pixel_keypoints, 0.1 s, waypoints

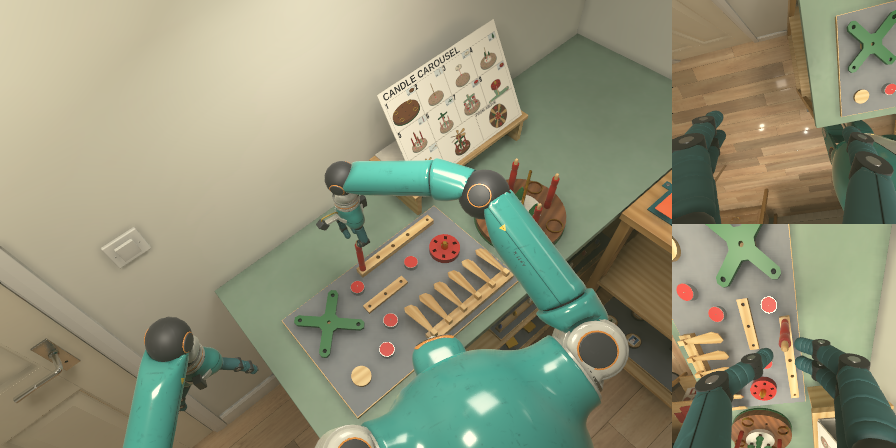R 49 33 1297, 16 56 82, -53 -65 54, 23, tips 0 -21 145, 12 20 147, -12 20 146. L -233 313 1014, 13 55 82, 92 -38 11, 126, tips 0 75 145, 12 -74 147, -12 -74 147. Base. Camera 1286, -14 -56 -82

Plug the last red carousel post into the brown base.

R515491526524536526517523522t500500500i500500500m500500500 L358707501415714500345761501 B500500500
